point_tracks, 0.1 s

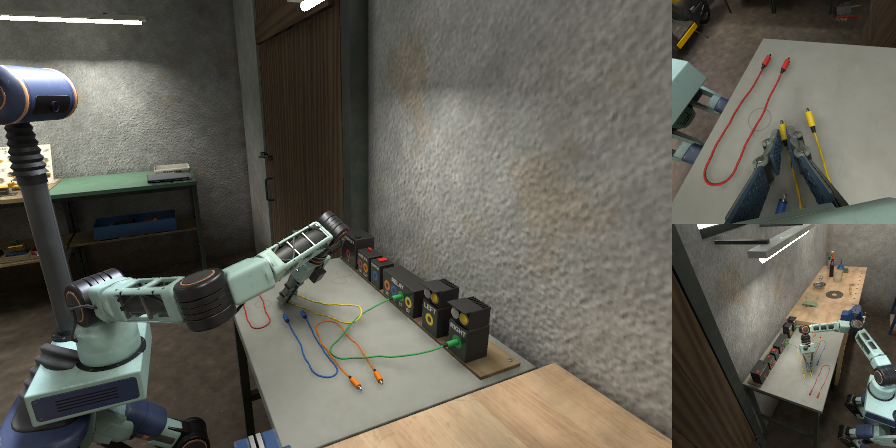R -140 202 1136, -45 68 58, 59 -26 77, 11. Base. Camera 559, -3 -95 -30
0: (302.4, 268.8, 1.066)
1: (281.3, 297.1, 1.124)
2: (288.8, 292.7, 1.148)
base: (0.000, 0.000, 0.000)

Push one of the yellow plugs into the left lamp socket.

0: (302.7, 269.4, 1.068)
1: (283.0, 296.9, 1.130)
2: (287.8, 294.1, 1.145)
